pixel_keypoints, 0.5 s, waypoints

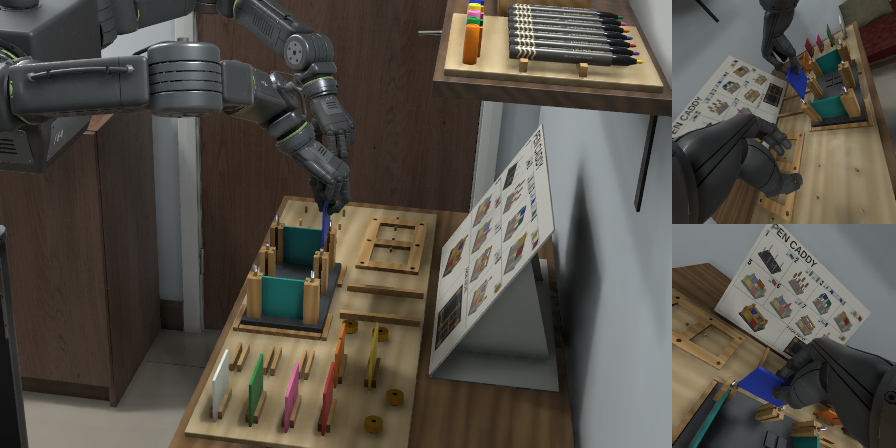R -13 -29 1657, -3 87 49, 96 17 -23, 0, tips 12 31 104, 20 42 106, 5 45 105, -9 35 48, -18 35 43. L -16 -113 1831, -4 90 44, -52 -39 76, 32, tips 13 -17 104, 20 -61 105, 5 -62 106, -9 -34 55, -18 -32 50. Base. Camera 868, 4 -90 -44

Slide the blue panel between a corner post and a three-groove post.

R494377499484473501498477500t503509497i499499498m500497499r500500500l501499501 L492312500483398500497413500t500500500i500501500m500500500r500500499l500500500 B500500500
